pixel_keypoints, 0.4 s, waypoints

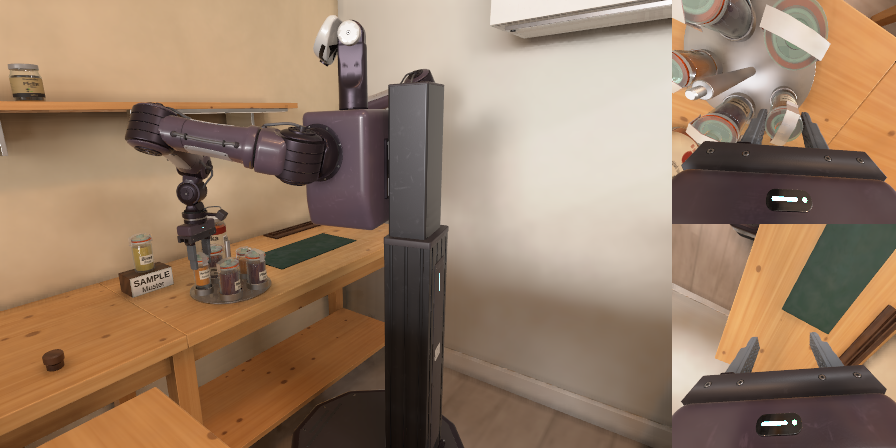R 68 -157 1639, 3 97 25, -99 0 13, 73. L -394 111 1202, 4 97 24, -36 24 -90, 47. Base. Camera 494, -3 -97 -25

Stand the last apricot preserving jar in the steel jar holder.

R515394500 L361507504359571508372561501 B500500500
